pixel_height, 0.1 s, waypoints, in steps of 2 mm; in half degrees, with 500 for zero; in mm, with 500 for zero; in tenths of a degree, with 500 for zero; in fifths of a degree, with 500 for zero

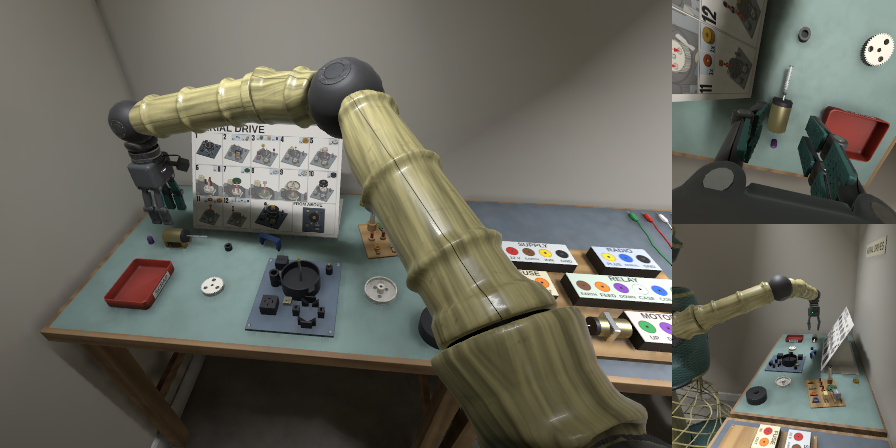R -424 505 667, 1 100 -2, -14 -1 -99, 52. Base. Head -27 39. Camera 1443, 0 63 77, 100 0 0

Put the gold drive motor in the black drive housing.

R166210466502498501499 B500500500 E502500
